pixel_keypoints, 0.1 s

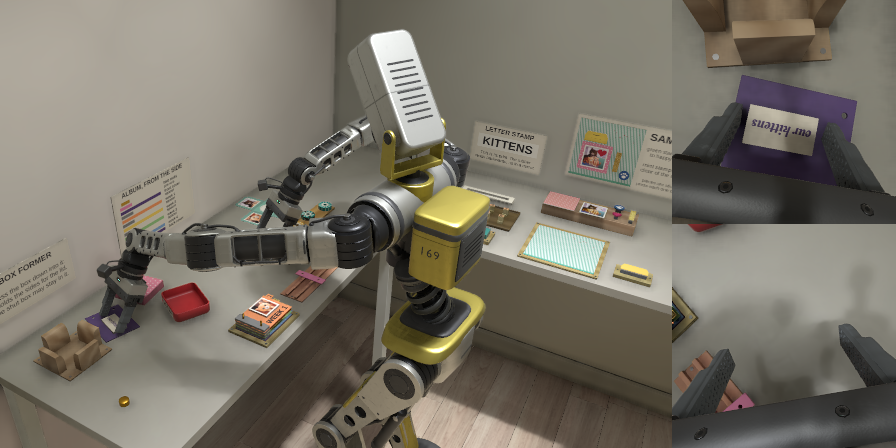R -186 37 1718, -46 86 23, -49 -46 74, 99. L -549 234 1526, -39 91 14, -68 -38 62, 76. Base. Camera 1007, 3 -86 -50

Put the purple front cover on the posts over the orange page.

R451463500 L294576501 B500500500
